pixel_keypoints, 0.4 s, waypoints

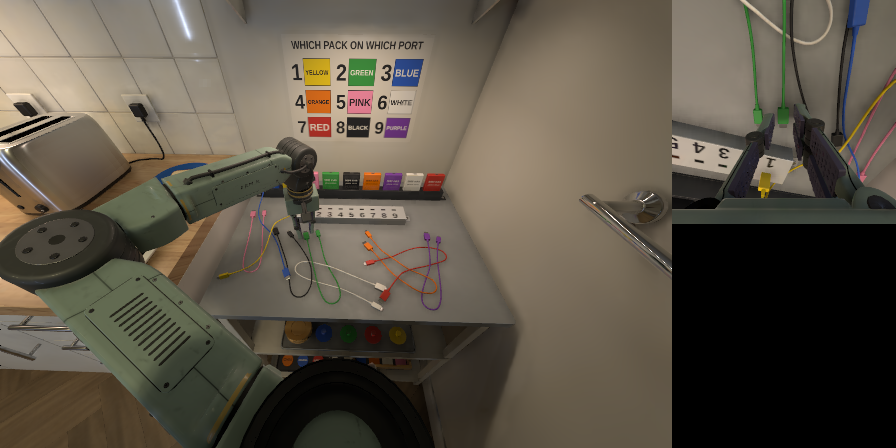R -93 14 675, -3 65 76, -97 18 -19, 24. Base. Head 1 45. Camera 529, 0 -71 -70

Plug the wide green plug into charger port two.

R466474521477513518462517518 B500500500 E499500
